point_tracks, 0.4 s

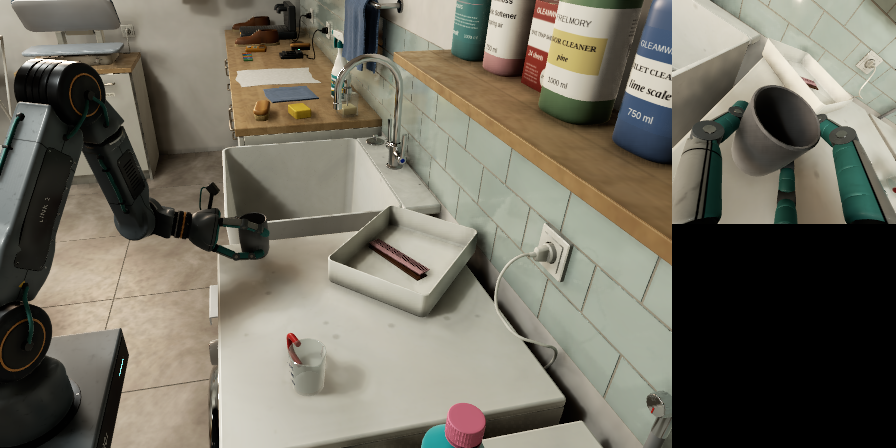R -177 30 1132, 93 17 32, 20 49 -85, 61, tips 0 -53 153, 23 19 152, -26 21 153. Camera 675, 0 -86 -51
0: (202.4, 227.4, 1.094)
1: (255.2, 227.2, 1.167)
2: (257.8, 245.6, 1.098)
3: (0.000, -0.053, 0.153)
4: (0.023, 0.019, 0.152)
5: (-0.026, 0.021, 0.153)

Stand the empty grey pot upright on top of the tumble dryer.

0: (203.7, 236.4, 1.105)
1: (256.1, 237.4, 1.172)
2: (258.2, 252.9, 1.116)
3: (0.000, -0.036, 0.153)
4: (0.019, 0.008, 0.150)
5: (-0.023, 0.008, 0.151)
